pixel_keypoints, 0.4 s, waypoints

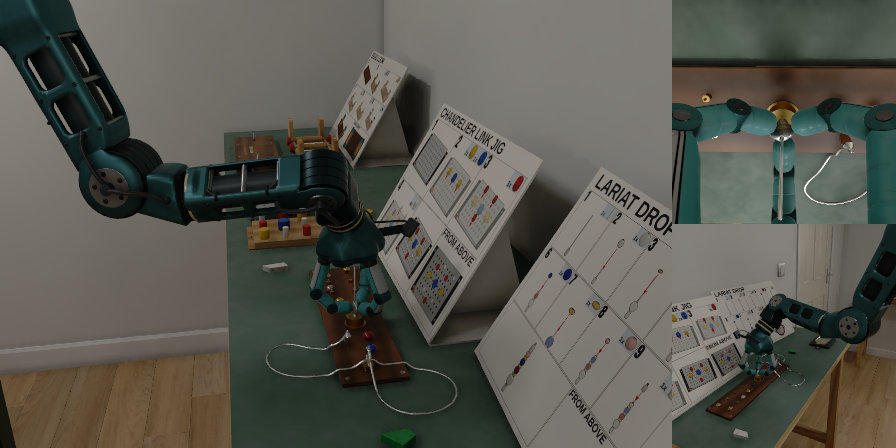R 33 130 998, 11 92 37, -35 39 -85, 15, tips 0 -16 136, 13 8 136, -14 8 136. Camera 505, -2 -93 -35

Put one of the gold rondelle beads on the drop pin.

R512512497526611500516632495t500497500i502502500m498501500
